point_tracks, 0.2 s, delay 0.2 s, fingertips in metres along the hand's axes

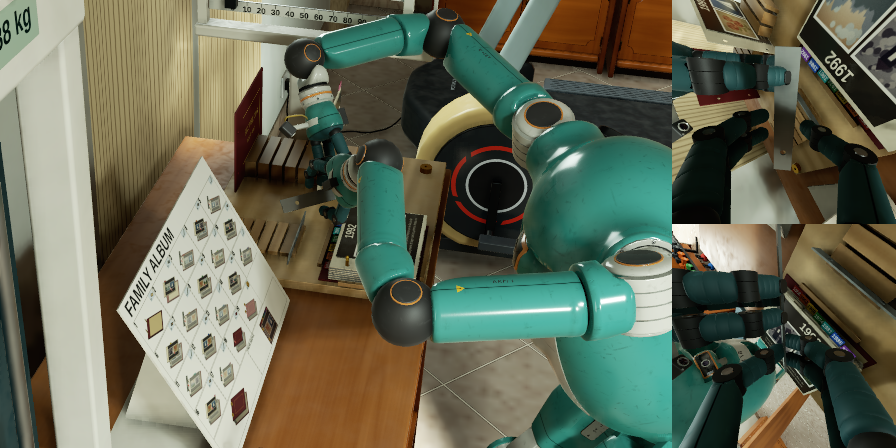R 11 -72 1935, 29 96 -6, -42 18 89, 0, tips 0 -7 144, 12 7 146, -12 7 146. L -26 -50 1899, -40 20 89, 30 95 -8, 34, tips 0 26 145, 12 -24 147, -12 -25 147. Base. Camera 1104, 5 -85 -53
0: (321.6, 118.4, 1.942)
1: (343.3, 181.4, 1.926)
2: (338.6, 183.9, 1.943)
3 thumb: (0.000, -0.007, 0.144)
4 index: (0.012, 0.007, 0.146)
5 middle: (-0.012, 0.007, 0.146)
10: (348.3, 178.2, 1.792)
11: (324.4, 209.1, 1.897)
12: (315.3, 179.7, 1.901)
13 thumb: (0.000, 0.026, 0.145)
14 index: (0.012, -0.024, 0.147)
15 middle: (-0.012, -0.025, 0.147)
base: (0.000, 0.000, 0.000)

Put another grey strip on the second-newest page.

0: (321.7, 118.3, 1.942)
1: (343.4, 181.4, 1.925)
2: (338.6, 183.8, 1.943)
3 thumb: (0.000, 0.014, 0.133)
4 index: (0.012, -0.011, 0.137)
5 middle: (-0.012, -0.011, 0.137)
10: (347.1, 179.4, 1.796)
11: (322.6, 208.0, 1.902)
12: (314.8, 182.9, 1.905)
13 thumb: (0.000, 0.022, 0.145)
14 index: (0.012, -0.020, 0.147)
15 middle: (-0.012, -0.020, 0.147)
